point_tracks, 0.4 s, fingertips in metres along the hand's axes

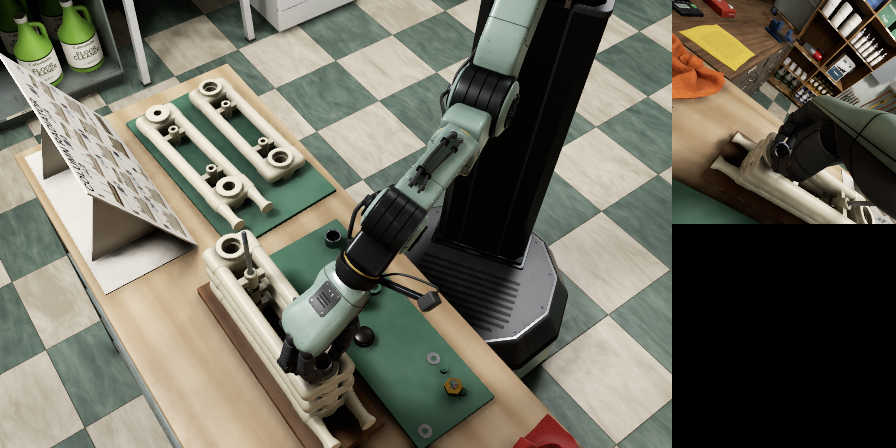R -20 200 1049, -2 59 81, -82 46 -35, 23, tips 20 35 148, 31 76 150, 8 77 149, -14 52 68. Base. Camera 1126, 0 -61 -79
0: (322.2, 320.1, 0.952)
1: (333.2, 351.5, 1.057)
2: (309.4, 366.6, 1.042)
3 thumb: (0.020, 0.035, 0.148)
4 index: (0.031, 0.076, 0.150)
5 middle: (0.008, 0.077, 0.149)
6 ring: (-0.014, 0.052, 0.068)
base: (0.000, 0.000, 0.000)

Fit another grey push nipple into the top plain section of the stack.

0: (322.2, 320.5, 0.953)
1: (333.7, 351.6, 1.058)
2: (308.8, 367.4, 1.042)
3 thumb: (0.020, 0.034, 0.149)
4 index: (0.031, 0.077, 0.150)
5 middle: (0.008, 0.078, 0.149)
